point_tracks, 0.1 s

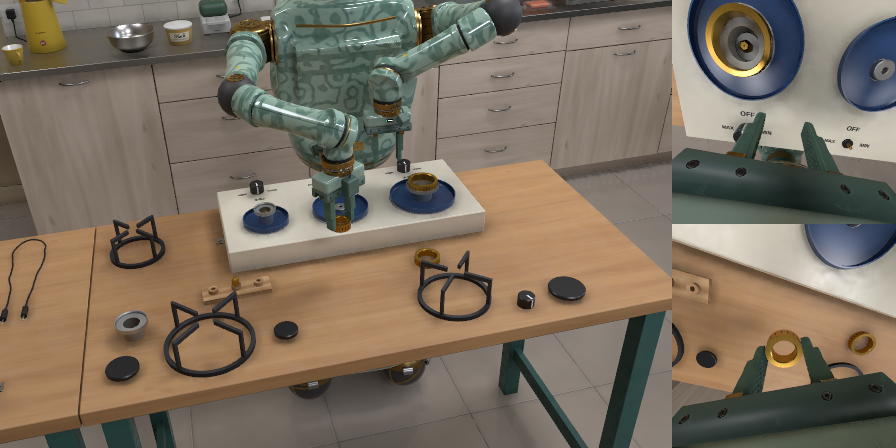R 9 -10 1511, 4 84 54, 72 -40 57, 43. L 129 -171 1768, 4 84 53, -99 12 -11, 47. Base. Camera 947, -4 -85 -53
0: (337.1, 169.0, 1.446)
1: (328.8, 224.4, 1.492)
2: (349.8, 212.7, 1.529)
10: (386.3, 110.4, 1.704)
11: (373.1, 156.4, 1.764)
12: (399.4, 153.5, 1.772)
base: (0.000, 0.000, 0.000)

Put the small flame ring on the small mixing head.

0: (337.3, 168.8, 1.446)
1: (330.8, 223.1, 1.496)
2: (348.0, 213.5, 1.525)
10: (386.2, 110.3, 1.704)
11: (373.1, 156.3, 1.764)
12: (399.4, 153.4, 1.772)
base: (0.004, 0.017, -0.120)
